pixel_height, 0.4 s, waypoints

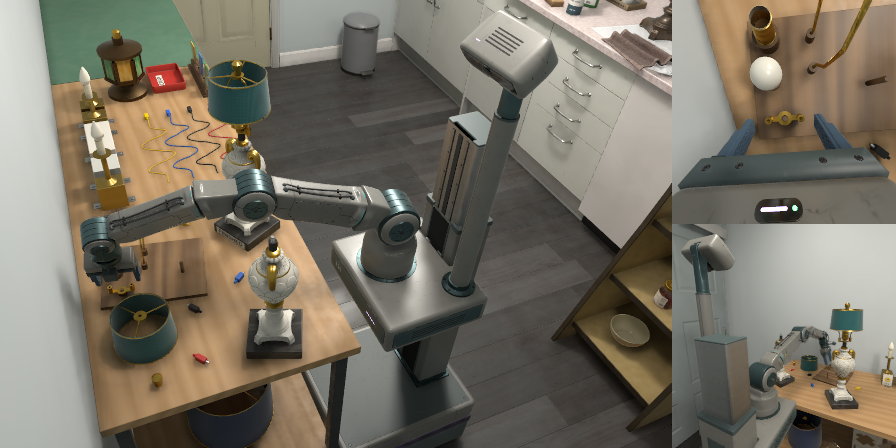R -497 1130 1012, -7 95 30, 97 0 23, 86. Base. Camera 1204, 4 67 74, 100 -5 0

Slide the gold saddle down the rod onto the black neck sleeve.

R120286039500500500500 B500500500
